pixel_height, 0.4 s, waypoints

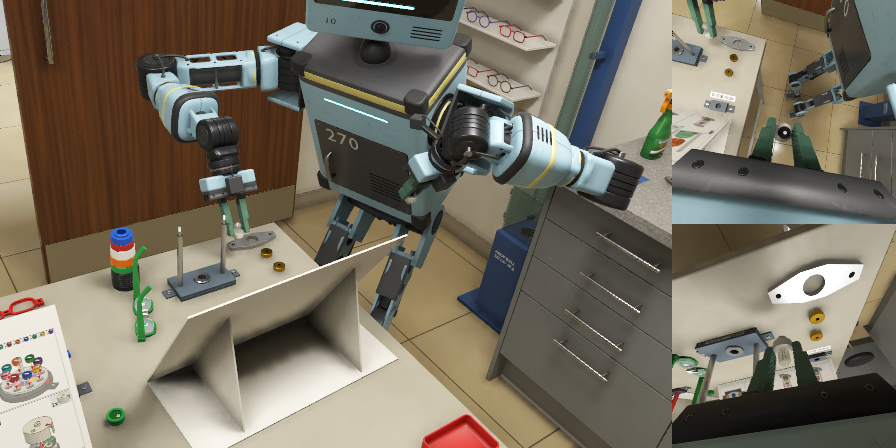R -120 810 1197, 29 85 -43, 84 -2 54, 24. L 226 645 1149, -30 85 43, 82 -1 58, 23. Base. Camera 888, 6 54 84, 99 -12 0

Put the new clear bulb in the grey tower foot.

R196239079500495500492 L410190242500500500491 B500500500
